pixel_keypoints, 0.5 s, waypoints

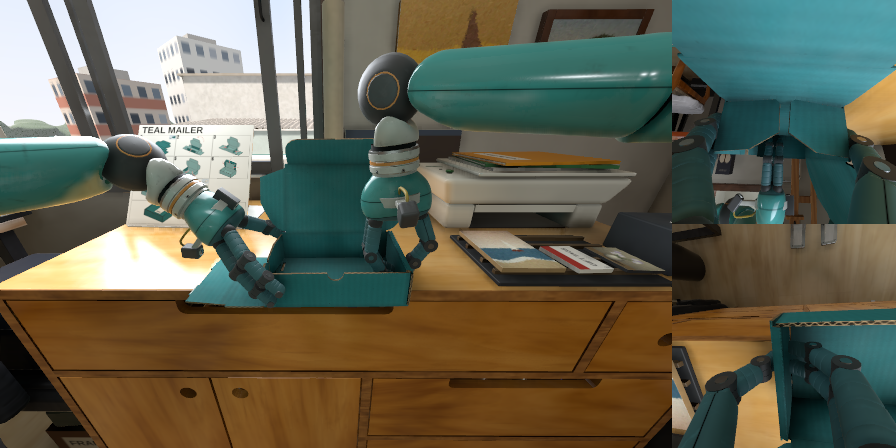R 95 68 348, 15 91 39, -99 13 6, 3, tips 0 -10 144, 12 11 145, -12 11 145. L -83 58 363, 77 59 25, 1 -39 92, 126, tips 0 70 145, 12 -72 147, -12 -75 146. Base. Head 0 23. Camera 230, 0 -92 -39

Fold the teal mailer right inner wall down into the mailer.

R557468520567578518555580517t500526485i500478489m500480490 L349484483434522487403601482t500506500i500498499m500499500 B500500500 E500499
